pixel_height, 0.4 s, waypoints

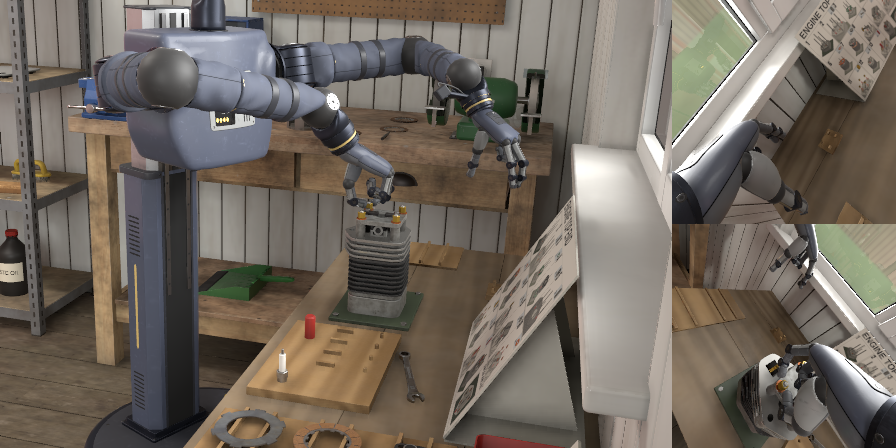R 79 433 1526, 0 100 -1, 98 0 21, 4, tips 10 33 105, 28 60 108, 6 45 67, -10 41 61, -21 41 54. L 341 401 1698, -1 100 0, -73 -1 68, 94, tips 15 8 124, 24 -101 125, 6 -101 125, -10 -41 66, -21 -39 60. Base. Camera 608, 1 29 96, 100 -4 0

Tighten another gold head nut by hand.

R368208175500500500496t507513497i494486495m500500502r500500501l500500501 L492175208500500500500t500500500i500500500m500501500l500500500
